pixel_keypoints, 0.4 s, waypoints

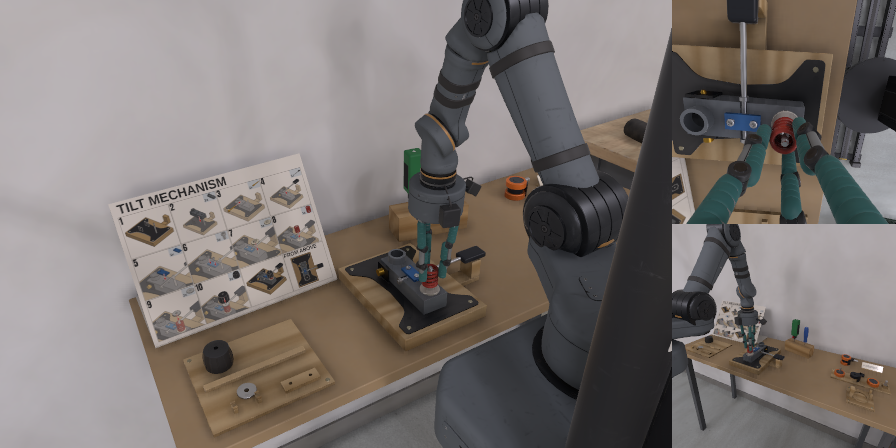R 188 90 1090, 3 84 55, 96 13 -25, 31. Base. Camera 772, -5 -85 -52

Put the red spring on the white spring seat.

R597496505582569503604574505
